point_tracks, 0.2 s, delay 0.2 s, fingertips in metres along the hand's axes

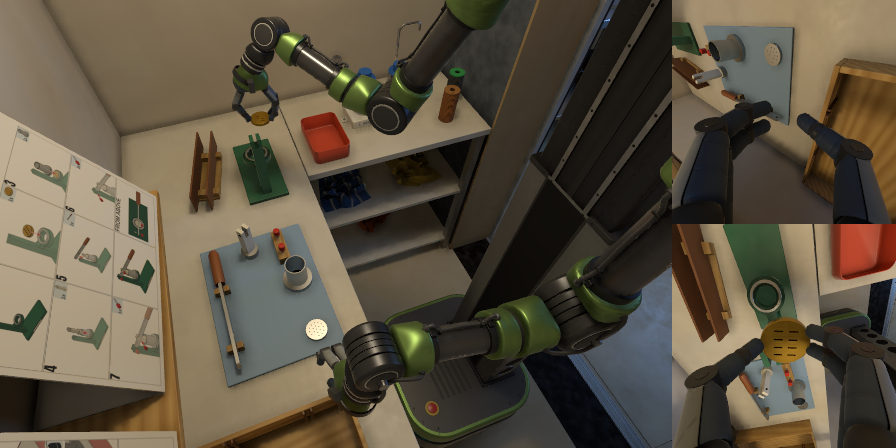R -215 -304 1143, 4 61 79, 98 -18 9, 45, tips 0 -31 144, 12 31 146, -12 32 146. L -11 283 783, -36 12 93, 23 97 -4, 28, tips 0 23 145, 12 -22 147, -12 -22 147. Base. Camera 993, -2 -60 -80
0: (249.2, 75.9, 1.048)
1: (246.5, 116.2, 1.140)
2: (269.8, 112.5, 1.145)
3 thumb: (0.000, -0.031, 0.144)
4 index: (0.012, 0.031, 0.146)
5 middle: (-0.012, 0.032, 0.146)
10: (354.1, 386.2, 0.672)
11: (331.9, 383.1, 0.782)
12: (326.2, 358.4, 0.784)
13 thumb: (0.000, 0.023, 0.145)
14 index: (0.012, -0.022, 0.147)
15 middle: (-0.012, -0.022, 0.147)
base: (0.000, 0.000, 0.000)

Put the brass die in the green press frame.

0: (242.7, 100.9, 1.145)
1: (243.0, 135.4, 1.239)
2: (259.7, 132.9, 1.242)
3 thumb: (0.000, -0.012, 0.139)
4 index: (0.012, 0.015, 0.143)
5 middle: (-0.012, 0.014, 0.143)
10: (353.9, 386.1, 0.672)
11: (331.8, 383.2, 0.782)
12: (326.0, 358.2, 0.784)
